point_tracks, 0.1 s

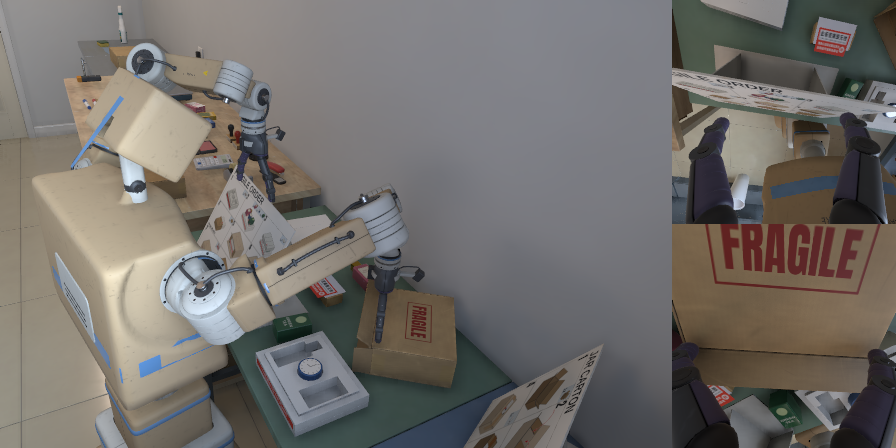R 108 216 1194, -5 87 50, -14 49 -86, 126, tips 0 -98 129, 0 100 130. L -207 -97 1269, -6 87 50, 65 41 -64, 126, tips 0 75 146, 0 -74 147. Base. Camera 1684, 5 -87 -50
0: (384.8, 272.2, 1.134)
1: (381.7, 294.5, 1.257)
2: (377.6, 333.7, 1.131)
3: (0.000, -0.098, 0.129)
4: (0.000, 0.100, 0.130)
10: (252.9, 140.3, 1.209)
11: (270.3, 195.6, 1.222)
12: (238.9, 175.0, 1.315)
13: (0.000, 0.075, 0.146)
14: (0.000, -0.074, 0.147)
base: (0.000, 0.000, 0.000)

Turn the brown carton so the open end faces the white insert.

0: (386.2, 273.6, 1.134)
1: (384.9, 296.1, 1.256)
2: (376.8, 334.7, 1.131)
3: (0.000, -0.099, 0.128)
4: (0.000, 0.101, 0.129)
10: (252.6, 140.3, 1.209)
11: (270.1, 195.5, 1.221)
12: (238.8, 174.9, 1.315)
